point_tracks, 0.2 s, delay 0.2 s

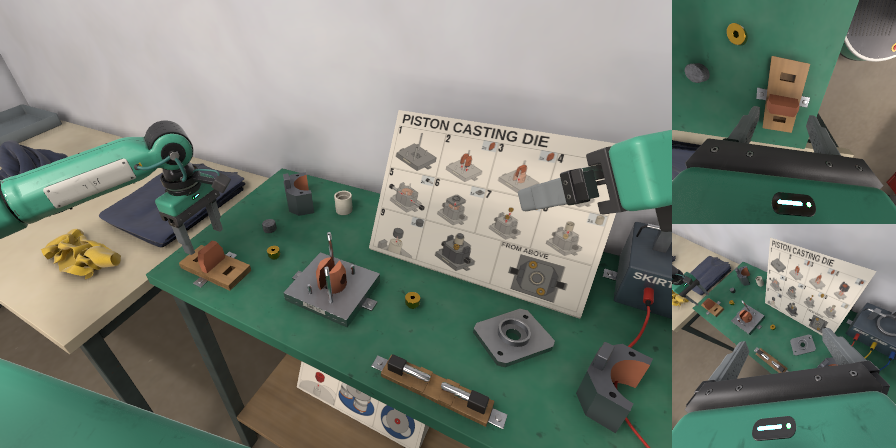R 237 -35 390, -9 7 99, 97 -20 11, 110. L -273 25 866, 9 79 61, -52 56 -65, 70. Base. Camera 622, -9 -79 -61
0: (720.2, 155.5, 0.271)
1: (525.6, 198.7, 0.383)
2: (653.1, 172.3, 0.397)
10: (183.8, 186.4, 0.792)
11: (185.7, 248.6, 0.836)
12: (217.3, 223.0, 0.895)
base: (0.000, 0.000, 0.000)

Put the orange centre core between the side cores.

0: (720.5, 155.7, 0.271)
1: (525.9, 198.8, 0.384)
2: (653.4, 172.4, 0.397)
10: (184.9, 189.1, 0.797)
11: (186.5, 250.8, 0.841)
12: (217.9, 225.4, 0.900)
